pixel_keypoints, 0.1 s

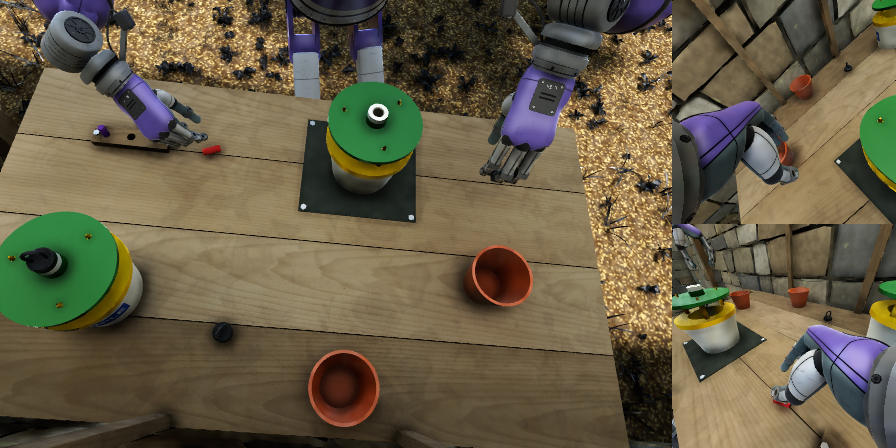R -256 -179 753, 49 9 87, 40 86 -32, 15, tips 15 25 124, 16 66 125, 7 43 73, -10 41 65. L 237 -107 614, -9 36 93, 26 -89 38, 44, tips 15 -17 124, 21 -76 125, 4 -76 125, -12 -77 122. Base. Camera 751, 9 -36 -93

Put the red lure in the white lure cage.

R306342552360358542365382541t500499500i499504500m500500501r500500501 L697319500656368502652422499t500500500i500500500m500500500r500500500 B500500500
